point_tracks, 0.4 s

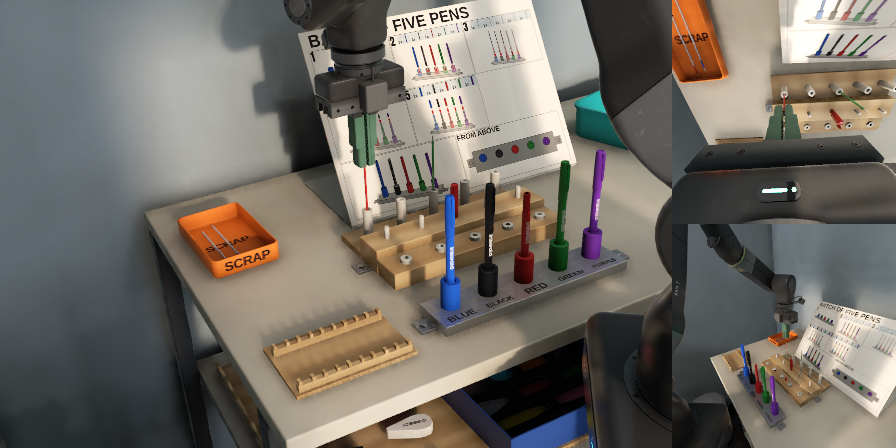R 38 -92 1043, 7 88 47, 88 -28 38, 3. Camera 550, -7 -88 -47
0: (358.1, 69.5, 0.987)
1: (355.7, 157.3, 1.039)
2: (370.1, 153.3, 1.048)

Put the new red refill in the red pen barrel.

0: (356.6, 48.5, 0.974)
1: (355.0, 138.2, 1.027)
2: (368.0, 134.7, 1.035)
